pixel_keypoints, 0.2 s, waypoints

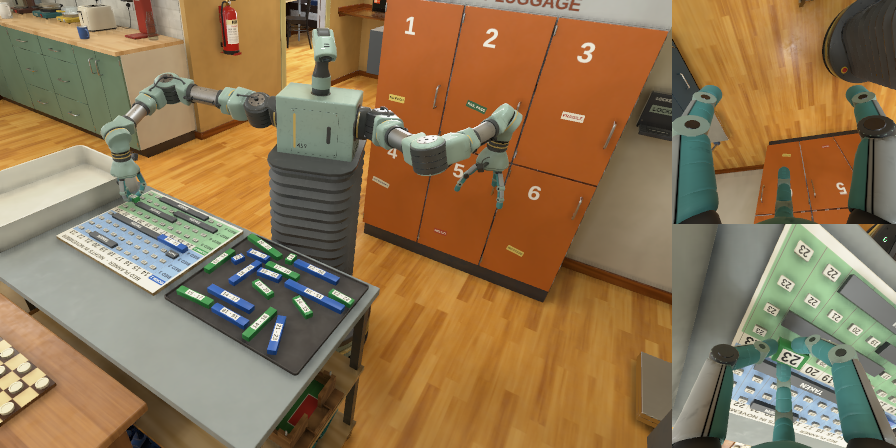R -756 -105 1556, -6 82 56, 86 33 -39, 20, tips 0 -16 144, 16 9 145, -17 10 145. L 474 -104 1349, -6 82 56, -98 -16 13, 142, tips 0 82 147, 71 -41 147, -71 -41 147. Base. Camera 904, 6 -82 -56

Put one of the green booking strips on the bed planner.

R288408525293449522297453526t500510495i470491481m530491482 L656399500 B500500500
